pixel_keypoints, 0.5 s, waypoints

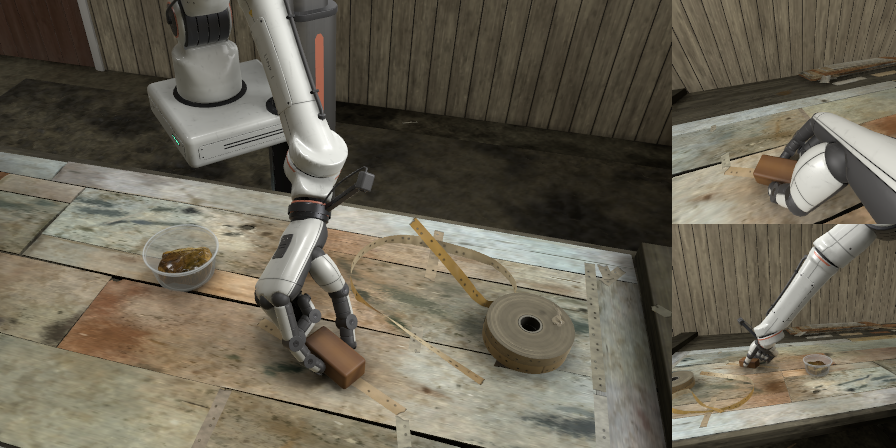R -8 184 871, 43 89 15, -73 44 -53, 23, tips 22 36 176, 22 96 178, 9 64 89, -14 61 79, -31 59 72. Camera 733, 1 -76 -64

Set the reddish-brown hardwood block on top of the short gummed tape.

R459581502501679497487696506t502521495i502479495m500500500r499500500l501500500
